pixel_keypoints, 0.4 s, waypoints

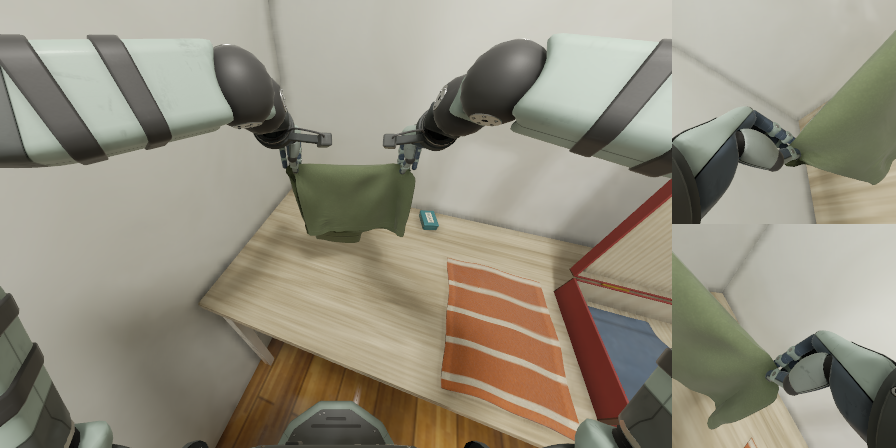R 146 -125 482, -2 58 81, 0 -81 58, 1, tips 16 30 104, 19 45 106, 2 42 107, -11 38 102. L -87 -128 485, 0 59 81, 0 81 -59, 1, tips 13 -29 104, 18 -43 106, 3 -43 105, -11 -38 102. Base. Head 0 46. Camera 656, 0 -69 -72

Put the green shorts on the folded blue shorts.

R585330500567415504565409496t502538478i495472484m503485491r500500500 L449328500459414504460407496t506461477i496526485m501512493r500500500 B481428478
